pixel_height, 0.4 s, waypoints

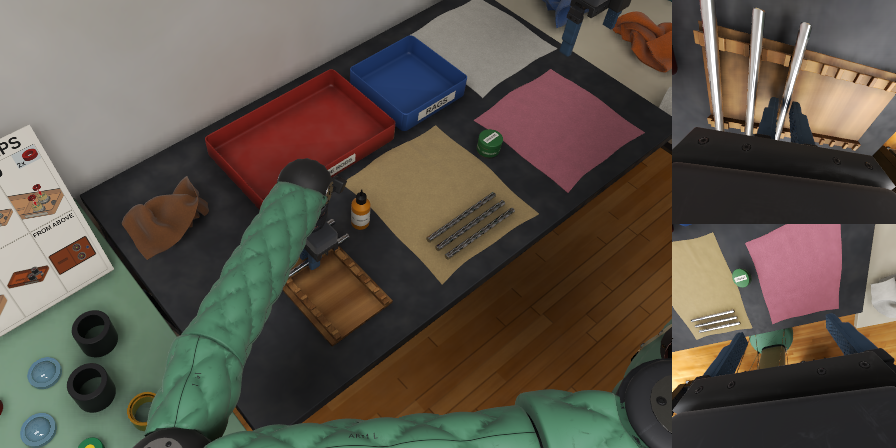R 454 804 1008, 0 100 0, 78 0 62, 110. L -49 1057 694, 0 100 1, 62 0 -78, 17. Base. Camera 1091, 0 81 59, 100 0 0

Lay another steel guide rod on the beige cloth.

R588033288 L309257033500500500500 B500500500
